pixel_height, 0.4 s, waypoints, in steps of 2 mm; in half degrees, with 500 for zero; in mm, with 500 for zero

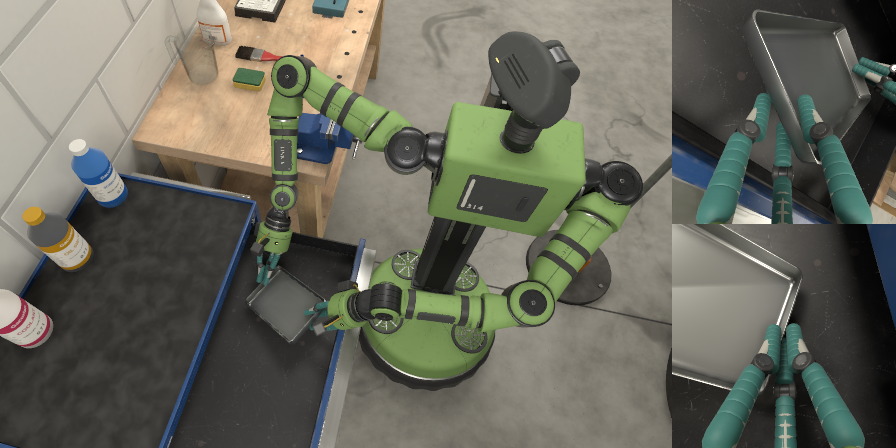R -181 1129 503, -26 72 -65, -93 -36 -2, 7. L -45 1089 384, -67 74 10, -64 -64 42, 29. Camera 2014, 0 86 51, 100 -1 0

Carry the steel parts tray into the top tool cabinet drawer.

R264278441499500498493 L314316461500500500471
